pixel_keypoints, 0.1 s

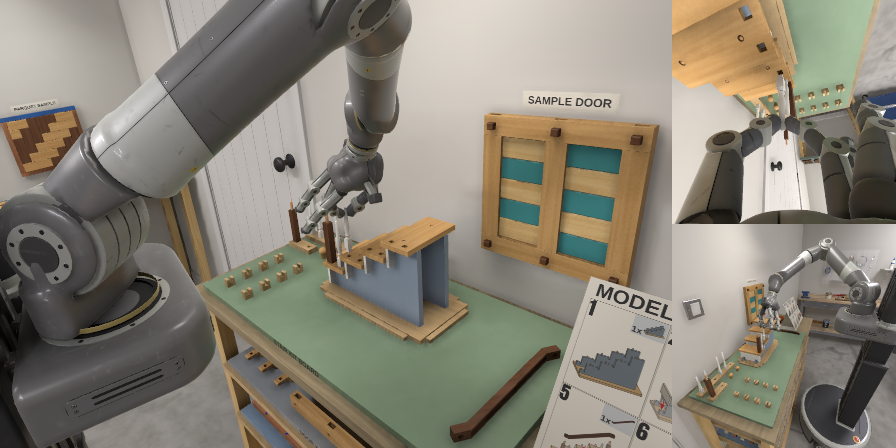R 21 -32 1009, -16 62 77, -94 16 -32, 2, tips 0 -15 175, 30 98 175, 0 10 177, -30 95 177. Base. Camera 647, -11 -91 -41

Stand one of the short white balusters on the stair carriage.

R518422501512478499505479502t500510496i500501500m500484492r500501500 B500500500
